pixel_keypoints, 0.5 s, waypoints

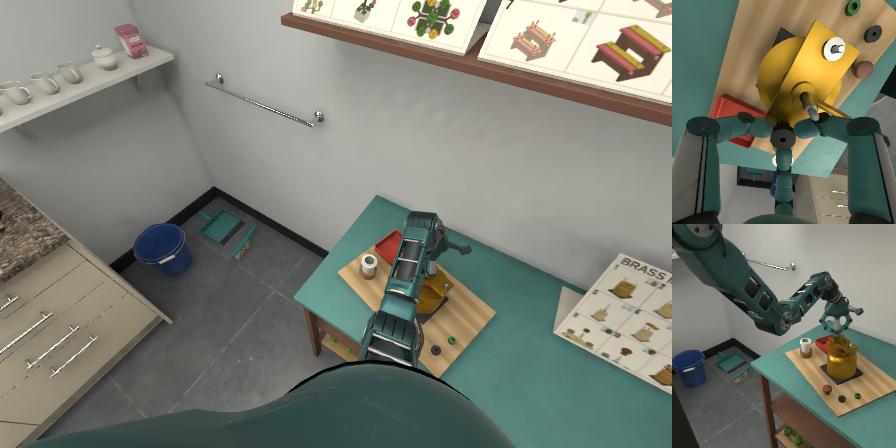R 248 115 859, 0 62 78, -79 48 -39, 27, tips 0 -23 136, 18 11 135, -18 11 135. Base. Camera 918, 0 -62 -78

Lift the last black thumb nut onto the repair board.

R593521500589559485576553516t500502499i498499499m502499499
